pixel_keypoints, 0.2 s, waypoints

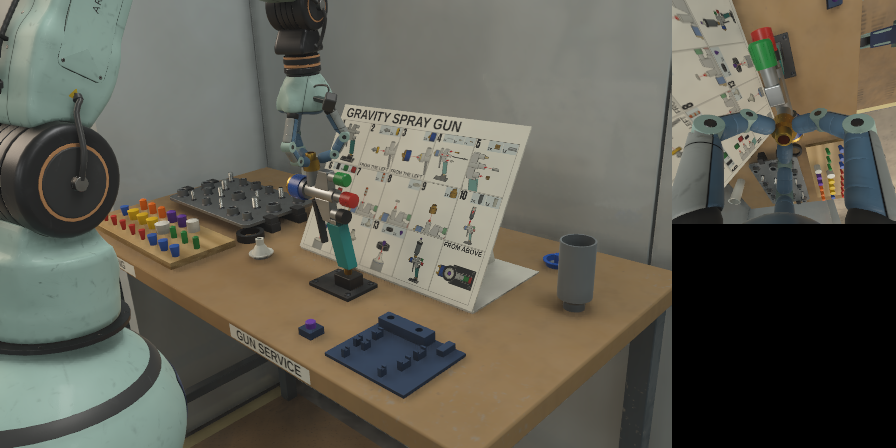R -42 -102 1060, 7 93 36, -100 5 7, 22, tips 0 -19 131, 17 8 131, -16 10 131. Base. Camera 1268, -7 -93 -35

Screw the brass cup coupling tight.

R468302500482410494468408505t500505497i490496495m508494495 B500500500
